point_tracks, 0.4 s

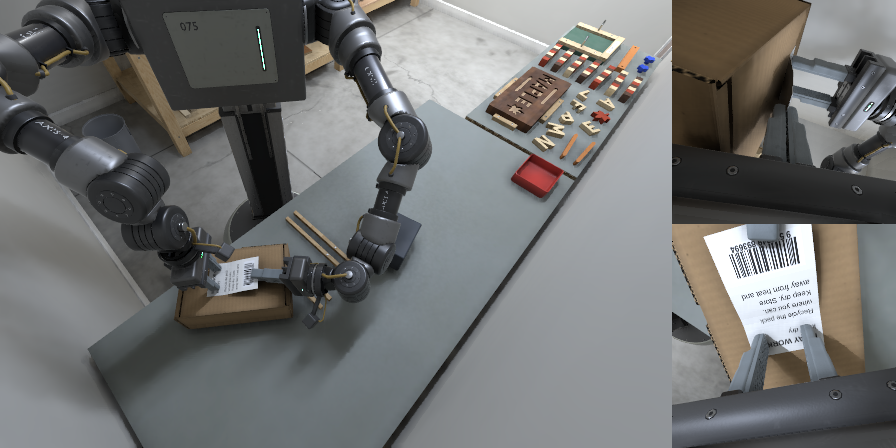R -267 115 665, 10 52 85, 12 84 -53, 35. L -171 111 665, -98 -4 21, -17 -51 -85, 0. Base. Camera 1594, 4 -54 -84
0: (184.7, 251.5, 0.564)
1: (214.3, 264.2, 0.680)
2: (211.9, 287.7, 0.651)
10: (309.5, 277.8, 0.639)
11: (255.0, 272.0, 0.656)
12: (258.6, 275.3, 0.673)
base: (0.000, 0.000, 0.000)

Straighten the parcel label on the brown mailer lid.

0: (185.5, 252.3, 0.566)
1: (214.8, 264.9, 0.683)
2: (212.5, 288.2, 0.654)
10: (309.9, 277.5, 0.637)
11: (254.3, 270.7, 0.650)
12: (259.8, 275.9, 0.676)
